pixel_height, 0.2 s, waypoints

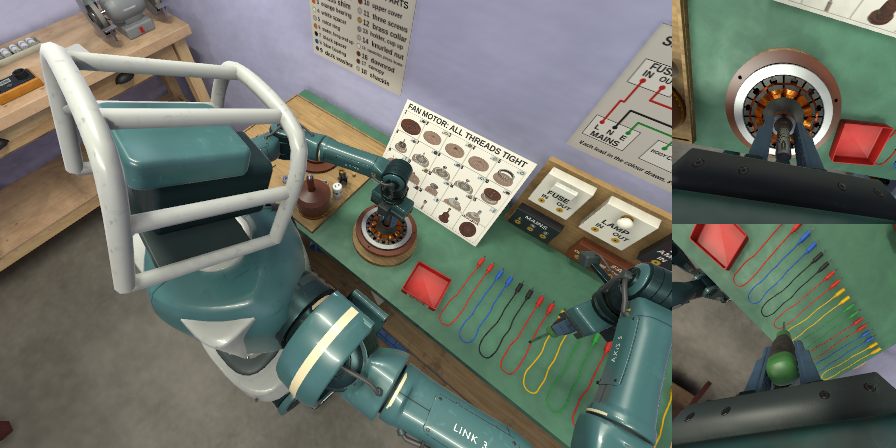R 439 656 154, 0 100 0, 94 0 35, 29. L 132 814 505, 0 100 0, 75 0 -67, 28. Base. Camera 928, -3 85 52, 100 3 0

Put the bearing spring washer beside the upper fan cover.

R567325272499499500472 L388220110500501501500 B499500500
